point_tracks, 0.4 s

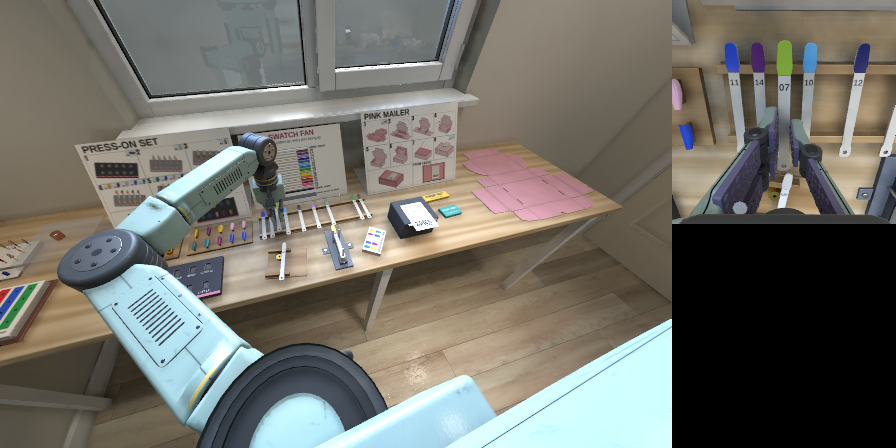R -194 -23 742, 0 67 74, 96 -20 18, 10. Base. Camera 588, 0 -67 -74
0: (268.3, 187.7, 0.653)
1: (271.8, 217.0, 0.740)
2: (281.0, 215.3, 0.745)
base: (0.000, 0.000, 0.000)

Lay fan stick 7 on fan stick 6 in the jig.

0: (278.7, 177.2, 0.601)
1: (281.7, 210.1, 0.688)
2: (290.3, 208.5, 0.692)
